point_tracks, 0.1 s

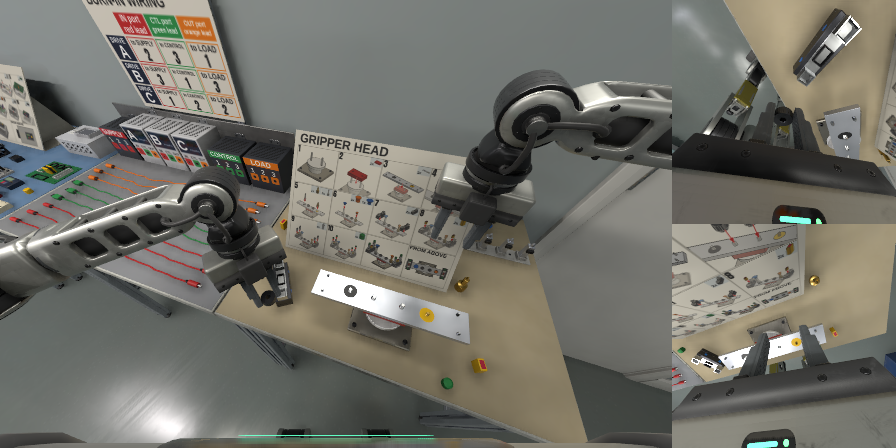R 202 20 389, 0 66 75, 91 32 -28, 42. L -128 129 412, 16 80 58, 83 -43 37, 25. Base. Head 0 49. Camera 1359, 0 -66 -75
0: (486.3, 178.6, 0.299)
1: (432.9, 228.7, 0.397)
2: (470.5, 240.6, 0.380)
10: (239.2, 244.5, 0.343)
11: (276.8, 286.7, 0.420)
12: (253.8, 299.9, 0.404)
base: (0.000, 0.000, 0.000)
head: (0.000, 0.851)

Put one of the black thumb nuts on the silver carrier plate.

0: (486.2, 178.5, 0.298)
1: (432.9, 228.8, 0.397)
2: (470.5, 240.6, 0.380)
10: (239.0, 244.6, 0.342)
11: (270.6, 290.2, 0.416)
12: (260.2, 296.3, 0.408)
base: (0.000, 0.000, -0.130)
head: (0.000, 0.850)
